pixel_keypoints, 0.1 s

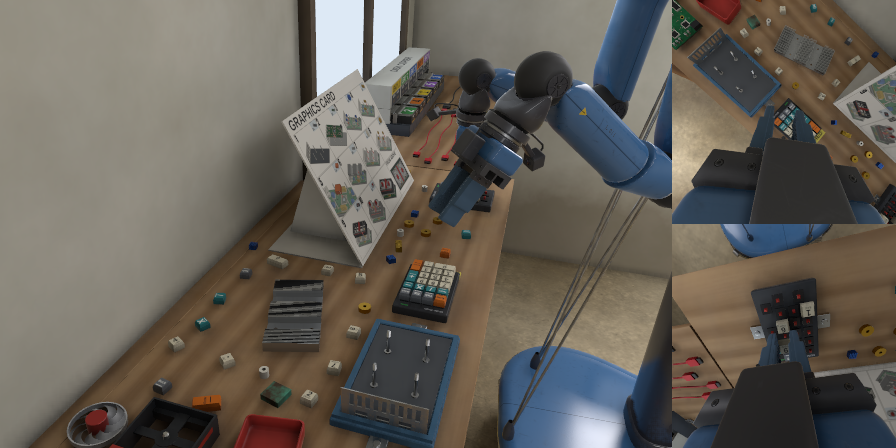R 294 -109 1293, 0 88 47, -33 44 -83, 17. L 161 -20 839, -55 79 27, -24 -45 86, 28. Base. Camera 564, 0 -88 -47

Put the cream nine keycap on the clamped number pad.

R633354502629426499626434504 L658377500 B500500500
